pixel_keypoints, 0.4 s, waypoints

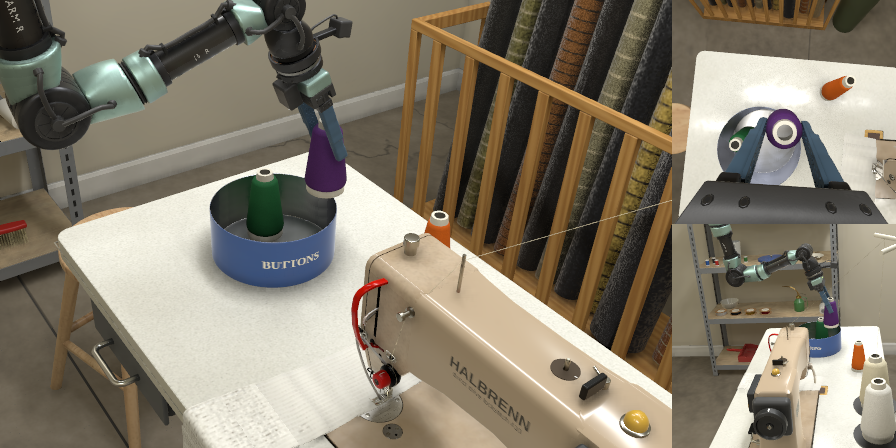R -12 -118 1159, 26 65 71, 58 48 -65, 48. Camera 758, 5 -82 -56

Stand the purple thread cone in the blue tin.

R388313481405396480427421487
